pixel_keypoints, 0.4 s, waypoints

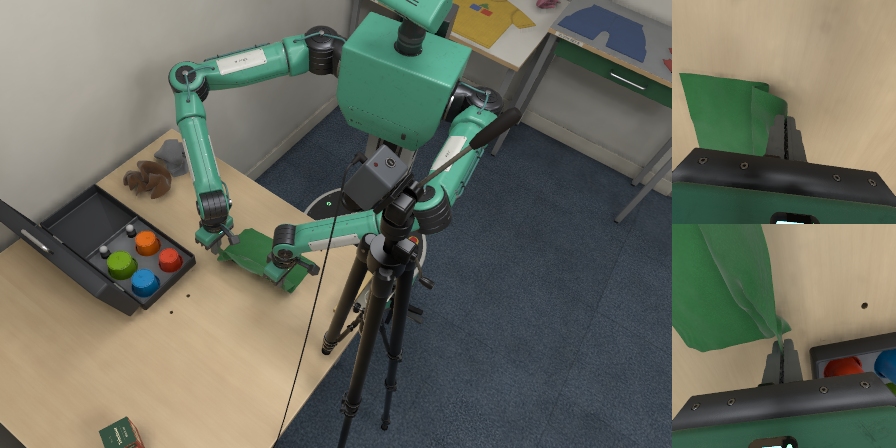R -363 76 1558, -15 61 78, -56 60 -57, 2. L -164 169 1501, -18 60 78, -56 59 -58, 2. Base. Camera 1418, 11 -58 -81

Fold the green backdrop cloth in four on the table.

R371511490376542491373546495 L440564489437597494439591490 B499500500
